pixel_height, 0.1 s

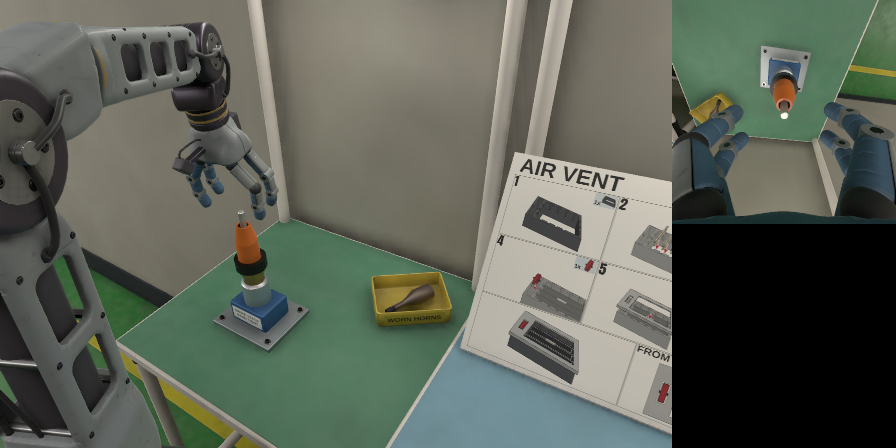R -189 405 700, 7 99 15, -90 0 43, 91, tips 18 -53 147, 18 53 147, -18 53 147, -18 -53 147. Camera 684, -3 55 83, 100 6 0

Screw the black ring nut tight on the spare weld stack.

R233188301517500493499t500499500i500499500m500500500r500500500
